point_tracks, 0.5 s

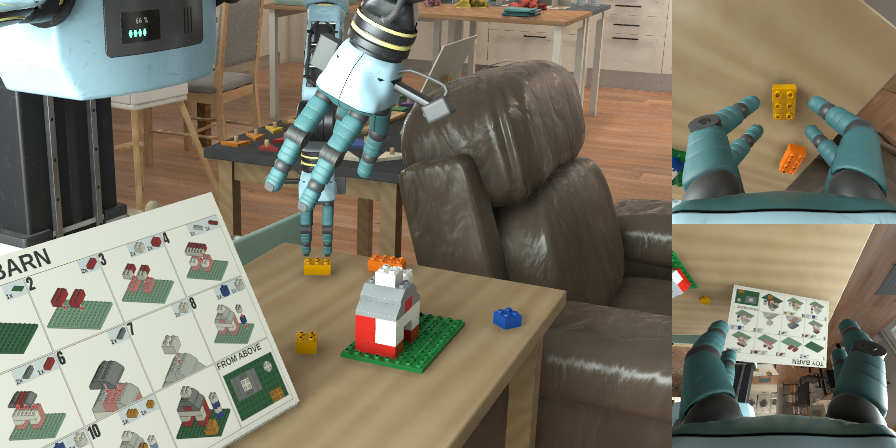R -12 -51 970, -36 82 44, -43 27 -86, 112, tips 19 -66 131, 19 66 131, -19 66 131, -19 -66 131. L -33 32 1777, -1 95 31, 1 -31 95, 50, tips 19 33 131, 19 -33 131, -19 -32 131, -19 33 131. Base. Camera 626, 1 -95 -30
0: (369.4, 60.5, 0.917)
1: (351.2, 156.2, 1.027)
2: (291.5, 187.1, 0.913)
3: (0.019, -0.066, 0.131)
4: (0.019, 0.066, 0.131)
5: (-0.019, 0.066, 0.131)
6: (-0.019, -0.066, 0.131)
10: (316.8, 175.8, 1.740)
11: (317.2, 234.6, 1.810)
12: (315.9, 247.3, 1.744)
13: (0.019, 0.033, 0.131)
14: (0.019, -0.033, 0.131)
15: (-0.019, -0.032, 0.131)
16: (-0.019, 0.033, 0.131)
base: (0.000, 0.000, 0.000)

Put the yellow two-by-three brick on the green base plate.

0: (369.6, 60.7, 0.917)
1: (351.3, 156.2, 1.027)
2: (291.6, 187.2, 0.913)
10: (316.6, 195.7, 1.752)
11: (316.9, 254.7, 1.815)
12: (315.8, 265.3, 1.762)
13: (0.019, 0.023, 0.131)
14: (0.019, -0.023, 0.131)
15: (-0.019, -0.022, 0.131)
16: (-0.019, 0.022, 0.131)
